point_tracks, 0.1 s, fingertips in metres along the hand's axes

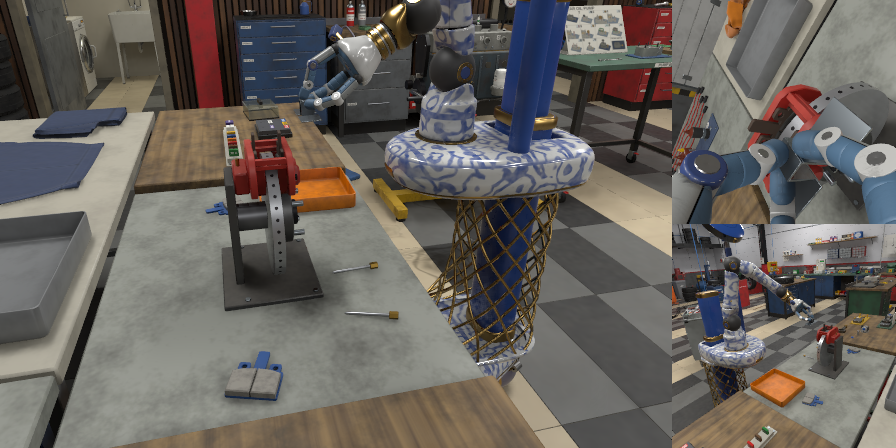R -52 -232 898, -81 58 7, 54 69 49, 9, tips 0 -5 145, 14 7 146, -15 8 146. Base. Camera 1318, -1 -89 -46
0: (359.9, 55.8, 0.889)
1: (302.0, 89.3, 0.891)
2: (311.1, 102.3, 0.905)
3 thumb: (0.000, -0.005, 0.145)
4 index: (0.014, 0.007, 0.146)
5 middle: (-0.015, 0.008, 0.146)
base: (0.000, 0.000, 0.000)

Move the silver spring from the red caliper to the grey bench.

0: (369.6, 78.7, 0.927)
1: (315.1, 112.3, 0.931)
2: (320.9, 120.7, 0.941)
3 thumb: (0.000, -0.002, 0.144)
4 index: (0.002, 0.003, 0.140)
5 middle: (-0.004, 0.003, 0.141)
